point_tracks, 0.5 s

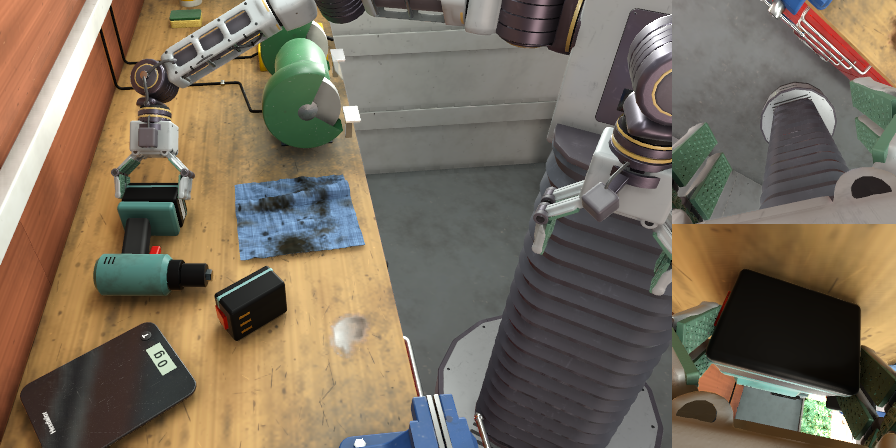R -357 -51 1171, 0 100 -4, 100 0 -1, 108. L 292 39 665, 0 74 67, -87 -33 36, 112. Camera 807, 0 -74 -67
0: (153.5, 136.2, 1.176)
1: (120.1, 197.0, 1.172)
2: (185.0, 197.2, 1.170)
10: (633.6, 171.9, 0.584)
11: (538.5, 237.8, 0.689)
12: (661.1, 279.4, 0.641)

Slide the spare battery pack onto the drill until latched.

0: (145.1, 138.6, 1.173)
1: (117.8, 200.3, 1.169)
2: (174.1, 198.9, 1.170)
10: (632.9, 172.8, 0.583)
11: (538.0, 238.6, 0.688)
12: (660.7, 280.2, 0.640)
